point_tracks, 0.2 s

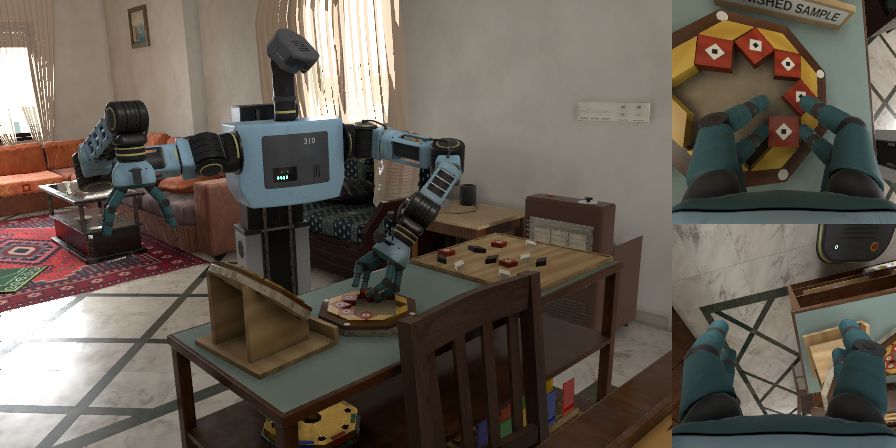R -413 0 1250, 4 97 24, 89 -14 44, 112, tips 19 -66 131, 19 66 131, -19 66 131, -19 -66 131. L 73 150 1365, -57 82 -3, -63 -41 66, 30, tips 19 23 131, 19 -23 131, -19 -24 131, -19 24 131. Base. Camera 1342, -4 -97 -24
0: (131.6, 166.1, 1.222)
1: (105.2, 227.4, 1.221)
2: (170.0, 218.5, 1.280)
3: (0.019, -0.066, 0.131)
4: (0.019, 0.066, 0.131)
5: (-0.019, 0.066, 0.131)
6: (-0.019, -0.066, 0.131)
10: (396.3, 245.4, 1.369)
11: (359.5, 283.3, 1.382)
12: (374.1, 293.8, 1.349)
13: (0.019, 0.023, 0.131)
14: (0.019, -0.023, 0.131)
15: (-0.019, -0.024, 0.131)
16: (-0.019, 0.024, 0.131)
base: (0.000, 0.000, 0.000)

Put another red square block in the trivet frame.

0: (131.7, 166.1, 1.222)
1: (105.3, 227.4, 1.221)
2: (170.0, 218.5, 1.279)
10: (396.2, 245.5, 1.369)
11: (359.5, 283.5, 1.382)
12: (374.1, 293.9, 1.349)
15: (-0.019, -0.016, 0.129)
16: (-0.019, 0.016, 0.129)
